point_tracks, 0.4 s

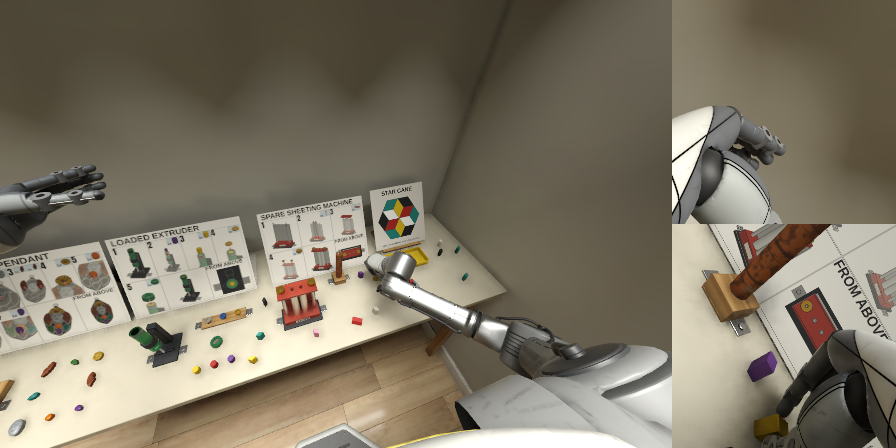R 161 208 906, 20 61 77, -63 -52 58, 9, tips 16 32 134, 16 68 135, 7 47 80, -11 43 71. L -439 -75 400, 72 -46 52, 69 39 -61, 104, tips 9 10 133, 25 -112 135, 7 -113 135, -11 -113 131. Base. Camera 800, 0 -74 -67
0: (372.8, 260.0, 0.814)
1: (377.5, 276.7, 0.898)
2: (372.2, 272.1, 0.915)
3: (0.016, 0.032, 0.134)
4: (0.016, 0.068, 0.135)
5: (0.007, 0.047, 0.080)
6: (-0.011, 0.043, 0.071)
10: (-13.5, 209.7, 0.338)
11: (89.7, 191.6, 0.363)
12: (88.7, 172.3, 0.438)
13: (0.009, 0.010, 0.133)
14: (0.025, -0.112, 0.135)
15: (0.007, -0.113, 0.135)
16: (-0.011, -0.113, 0.131)
base: (0.000, 0.000, 0.000)

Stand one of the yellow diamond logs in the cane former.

0: (373.0, 259.9, 0.815)
1: (377.1, 276.1, 0.900)
2: (372.8, 272.4, 0.914)
3: (0.016, 0.036, 0.134)
4: (0.016, 0.064, 0.135)
5: (0.007, 0.046, 0.080)
10: (-13.5, 209.7, 0.338)
11: (89.7, 191.7, 0.362)
12: (88.7, 172.3, 0.438)
